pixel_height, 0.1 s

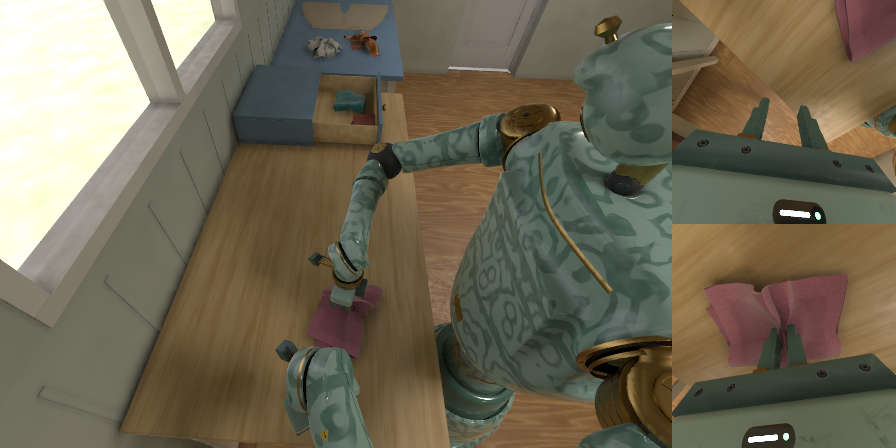R 38 759 365, 0 100 -1, 30 1 96, 11. L -11 655 109, 0 100 0, 86 0 50, 40. Base. Camera 813, 1 77 63, 100 -2 0

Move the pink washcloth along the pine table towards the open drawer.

R344291099501499499495 L322409158 B500500500
